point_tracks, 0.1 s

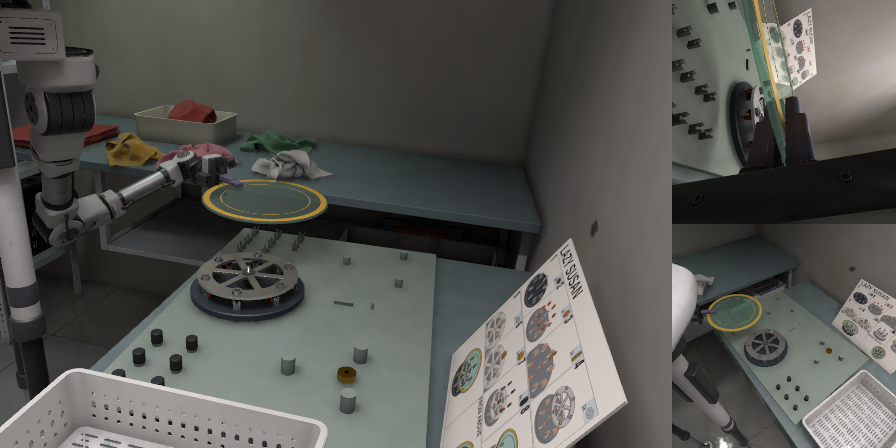R -248 -93 1385, 73 31 -61, 8 -92 -37, 5. Base. Camera 579, 7 -93 -36
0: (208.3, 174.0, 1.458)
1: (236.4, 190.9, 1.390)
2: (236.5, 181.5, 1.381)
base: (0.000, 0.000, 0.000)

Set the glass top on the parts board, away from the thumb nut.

0: (201.6, 175.9, 1.485)
1: (231.5, 189.8, 1.421)
2: (231.5, 182.3, 1.414)
